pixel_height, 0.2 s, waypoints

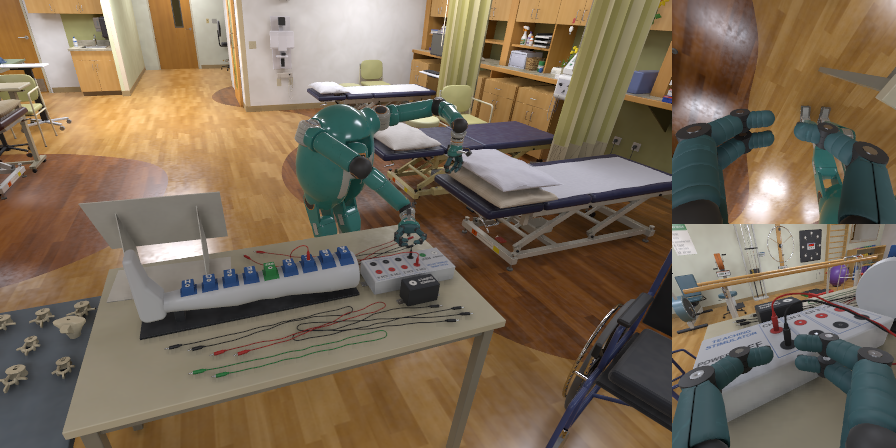R 313 820 1310, -7 15 -99, -99 7 8, 20, tips 0 -19 130, 12 18 131, -12 18 130. L 586 715 1811, 0 100 0, -74 0 -67, 18, tips 0 18 129, 12 -17 131, -12 -17 131. Base. Camera 912, 1 49 87, 100 -2 0

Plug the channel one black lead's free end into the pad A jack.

R411241088526505482499t500501500i500500500m500499500 L451172196500500500501t500500500i500500500m500500500
